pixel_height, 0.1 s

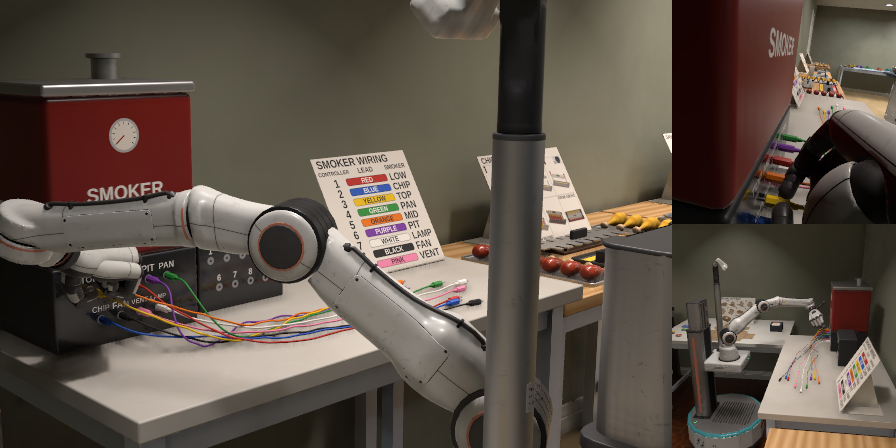R -405 423 1576, -16 81 56, 74 -28 61, 0, tips 24 52 154, 26 79 157, 9 64 90, -15 61 81, -31 59 73. Base. Camera 522, 0 18 98, 100 0 0

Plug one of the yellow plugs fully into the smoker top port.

R099295098500500500500t502513494i502489494m500500500r500500499l501500500 B500500500
